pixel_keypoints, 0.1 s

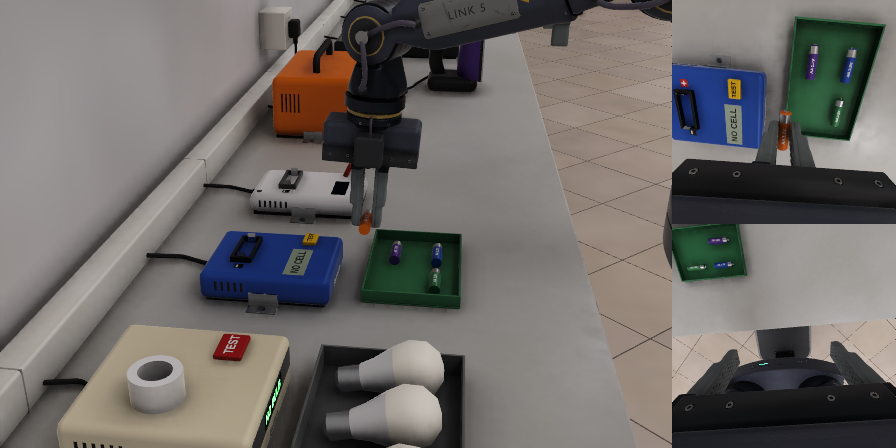R 294 -263 1086, 1 91 41, 15 -41 90, 110. L 38 -11 989, -5 91 41, 99 10 -11, 13. Camera 492, 0 -91 -41

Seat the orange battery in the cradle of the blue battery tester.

R725104500 L499332499494473501478468499
